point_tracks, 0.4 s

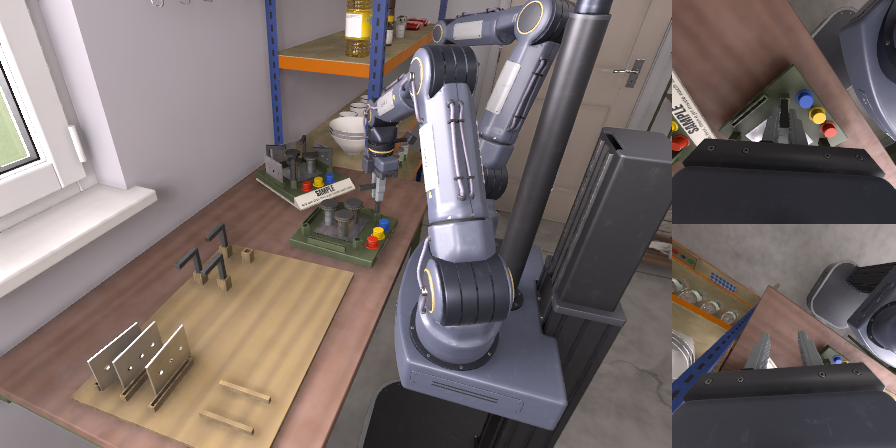R 295 -315 1178, -2 84 54, 29 52 -80, 40. L 112 -78 1076, -1 84 55, 36 51 -78, 11. Base. Camera 1482, 2 -84 -54
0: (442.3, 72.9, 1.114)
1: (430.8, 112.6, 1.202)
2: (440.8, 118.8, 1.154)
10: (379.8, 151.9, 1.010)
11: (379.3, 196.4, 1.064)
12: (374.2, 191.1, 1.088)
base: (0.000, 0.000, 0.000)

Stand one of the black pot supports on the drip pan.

0: (442.4, 73.0, 1.114)
1: (430.8, 112.6, 1.202)
2: (440.9, 118.9, 1.154)
10: (379.4, 155.3, 1.015)
11: (378.0, 198.5, 1.073)
12: (374.7, 195.0, 1.089)
